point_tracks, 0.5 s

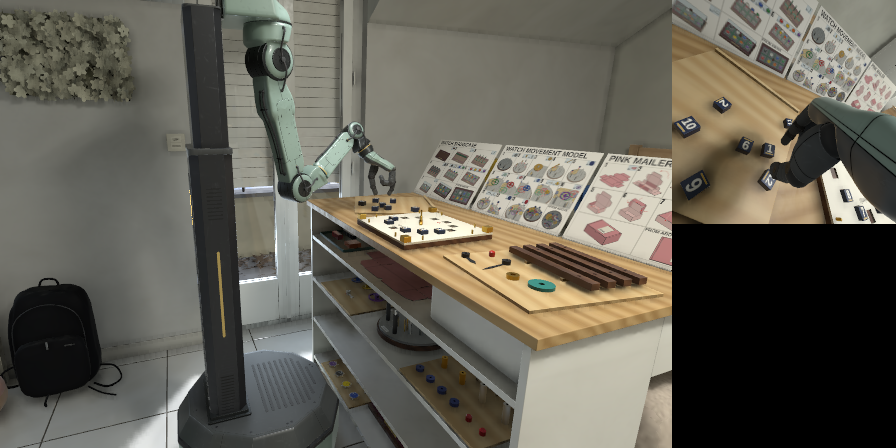R 187 -131 1635, -1 97 25, 100 2 -7, 20, tips 20 29 149, 20 85 150, 8 53 89, -14 48 80. Base. Camera 371, 0 -97 -25
0: (382.4, 160.3, 1.606)
1: (376.4, 190.3, 1.637)
2: (386.4, 190.4, 1.634)
3: (0.020, 0.029, 0.149)
4: (0.020, 0.085, 0.150)
5: (0.008, 0.053, 0.089)
6: (-0.014, 0.048, 0.080)
base: (0.000, 0.000, 0.000)

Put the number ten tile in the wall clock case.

0: (377.0, 158.9, 1.732)
1: (371.6, 186.6, 1.768)
2: (381.0, 187.0, 1.757)
3: (0.020, 0.028, 0.149)
4: (0.020, 0.085, 0.151)
6: (-0.014, 0.049, 0.079)
